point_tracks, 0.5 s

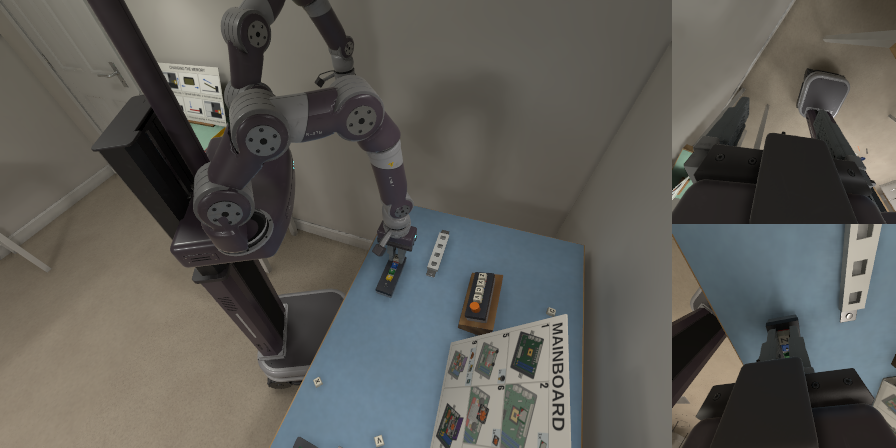R 176 93 918, 15 65 74, 89 24 -39, 17. L 46 -407 1158, 13 66 74, 5 74 -67, 94. Base. Camera 805, -13 -66 -74
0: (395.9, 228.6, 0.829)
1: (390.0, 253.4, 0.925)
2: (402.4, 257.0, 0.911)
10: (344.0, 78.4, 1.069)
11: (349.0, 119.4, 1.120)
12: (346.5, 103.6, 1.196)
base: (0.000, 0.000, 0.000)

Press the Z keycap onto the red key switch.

0: (395.7, 230.2, 0.833)
1: (392.6, 255.5, 0.926)
2: (399.2, 257.5, 0.918)
10: (344.4, 78.5, 1.069)
11: (349.4, 119.5, 1.120)
12: (346.9, 103.6, 1.196)
